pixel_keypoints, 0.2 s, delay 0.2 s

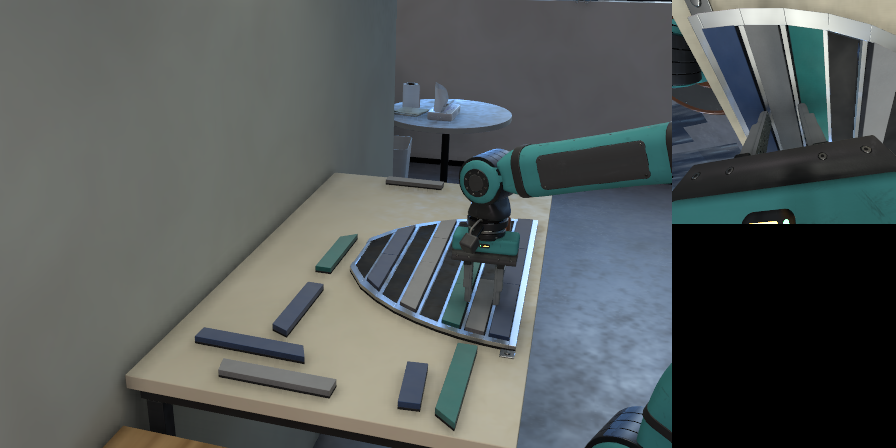R 263 129 1336, 1 93 36, -95 -10 28, 39. Camera 1449, -1 -93 -37

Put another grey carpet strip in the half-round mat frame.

R644477519659571520622566517
